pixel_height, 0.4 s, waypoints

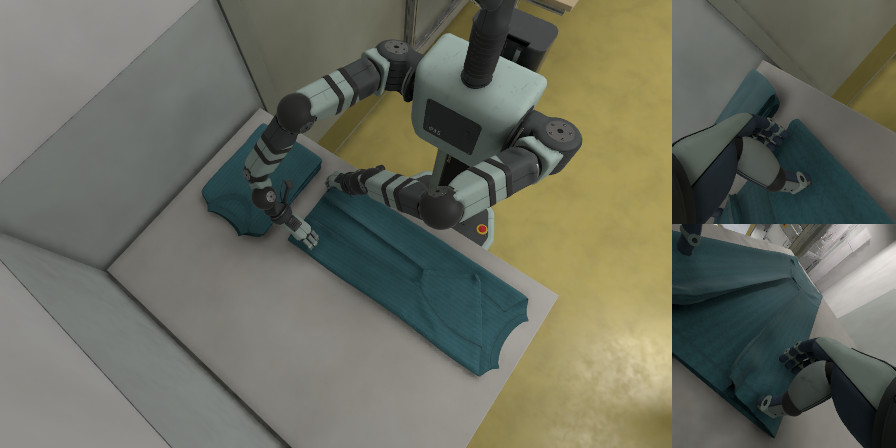R -219 1127 409, 1 100 0, 78 -1 -62, 54, tips 13 6 104, 18 72 105, 3 72 105, -10 73 102. L -101 1128 561, 1 100 0, 78 -1 -63, 54, tips 12 -6 104, 18 -73 105, 4 -73 105, -11 -73 102. Base. Camera 1154, -10 93 36, 99 11 0

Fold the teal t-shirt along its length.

R306235019500500500501t500500500i500500500m500500500r500499500 L343189017500500500501t500500500i500500500m500500500r500501500 B500500500
